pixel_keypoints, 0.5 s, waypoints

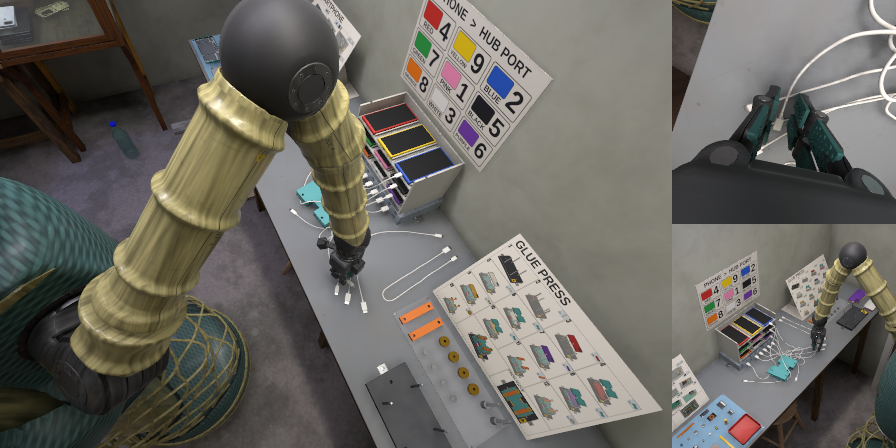R 20 141 965, -7 50 86, 67 -61 41, 21. Base. Camera 943, 10 -48 -87

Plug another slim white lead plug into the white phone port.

R509548513500581511509566511 B500500500
